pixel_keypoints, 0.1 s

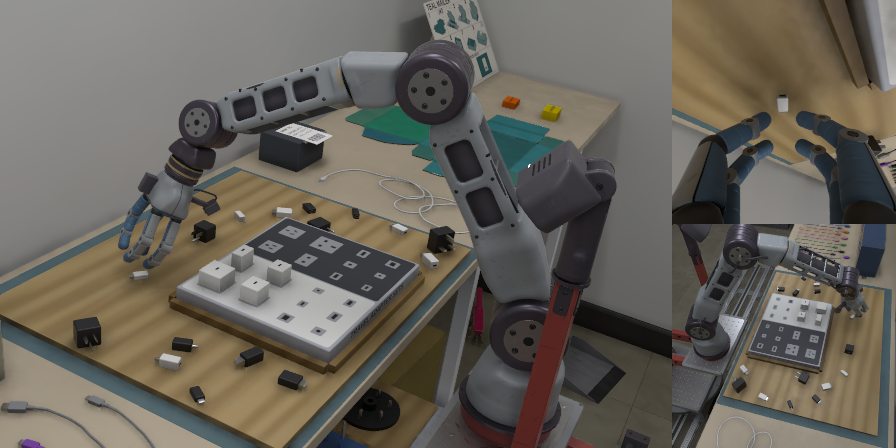R -336 46 1436, -52 83 22, 39 46 -80, 27, tips 19 -21 147, 18 21 147, -18 21 147, -18 -21 147. Base. Camera 789, 11 -89 -45

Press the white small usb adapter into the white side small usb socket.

R335466508300545506306563509t500501500i500499500m500498500r500502500 B500500500
